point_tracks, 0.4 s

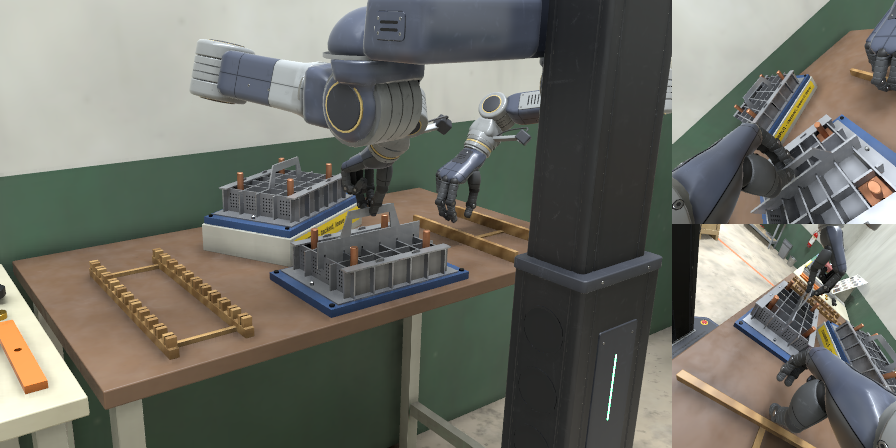R 265 -22 1511, 0 96 29, -83 16 -54, 33, tips 15 23 124, 24 70 125, 6 71 125, -10 40 66, -22 39 60. L 66 -30 1317, -2 93 36, 51 32 -80, 0, tips 15 -40 123, 22 -52 124, 6 -51 125, -10 -41 61, -18 -34 62. Base. Camera 505, 0 -95 -30
0: (461.3, 157.6, 1.476)
1: (467.3, 210.7, 1.525)
2: (449.4, 214.5, 1.497)
3: (0.015, 0.023, 0.124)
4: (0.024, 0.070, 0.125)
5: (0.006, 0.071, 0.125)
6: (-0.010, 0.040, 0.066)
7: (-0.022, 0.039, 0.060)
10: (372.9, 144.5, 1.273)
11: (373.1, 208.5, 1.309)
12: (367.3, 205.2, 1.325)
13: (0.015, -0.040, 0.123)
14: (0.022, -0.052, 0.124)
15: (0.006, -0.051, 0.125)
16: (-0.010, -0.041, 0.061)
17: (-0.018, -0.034, 0.062)
base: (0.000, 0.000, 0.000)

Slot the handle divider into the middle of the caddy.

0: (461.3, 157.6, 1.476)
1: (467.3, 210.7, 1.525)
2: (449.3, 214.5, 1.497)
5: (0.006, 0.071, 0.126)
7: (-0.021, 0.039, 0.060)
10: (372.1, 150.5, 1.276)
11: (372.3, 214.2, 1.311)
12: (366.5, 210.9, 1.327)
13: (0.021, -0.076, 0.102)
14: (0.019, -0.034, 0.115)
15: (0.004, -0.032, 0.113)
17: (-0.017, -0.034, 0.062)
